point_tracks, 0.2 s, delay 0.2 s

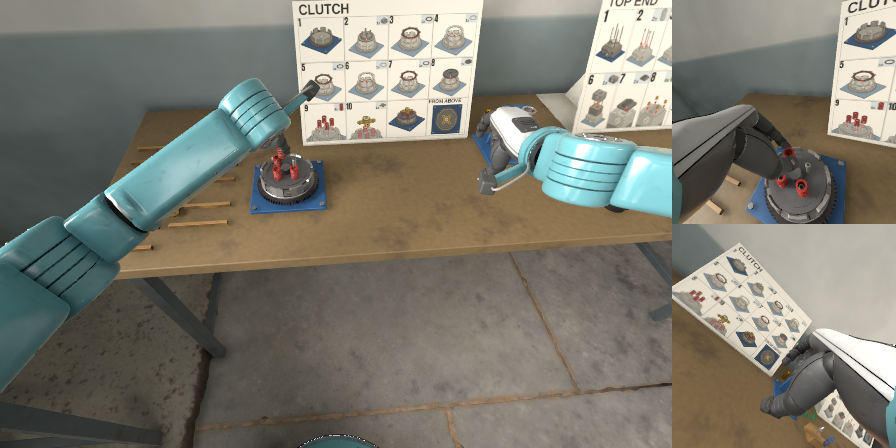R 260 -127 552, 2 18 98, 0 -98 18, 39, tips 15 9 125, 15 84 125, 6 43 74. L -111 -151 616, 31 26 91, 75 52 -41, 3, tips 16 -34 124, 16 -61 125, 7 -44 63. Base. Camera 1302, 0 -61 -79
0: (520.6, 115.9, 0.434)
1: (483.8, 167.3, 0.547)
2: (480.7, 135.7, 0.558)
3: (0.015, 0.009, 0.125)
4: (0.015, 0.084, 0.125)
5: (0.006, 0.043, 0.074)
10: (243.7, 110.3, 0.506)
11: (282.9, 148.9, 0.611)
12: (275.0, 143.9, 0.620)
13: (0.016, -0.034, 0.124)
14: (0.016, -0.061, 0.125)
15: (0.007, -0.044, 0.063)
base: (0.000, 0.000, 0.000)

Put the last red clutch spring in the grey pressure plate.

0: (520.9, 116.0, 0.434)
1: (483.8, 167.5, 0.547)
2: (480.7, 135.7, 0.558)
3: (0.015, 0.009, 0.124)
4: (0.015, 0.085, 0.125)
5: (0.006, 0.044, 0.074)
10: (259.5, 110.4, 0.519)
11: (294.5, 147.2, 0.625)
12: (287.5, 143.1, 0.633)
13: (0.016, -0.043, 0.121)
14: (0.017, -0.053, 0.123)
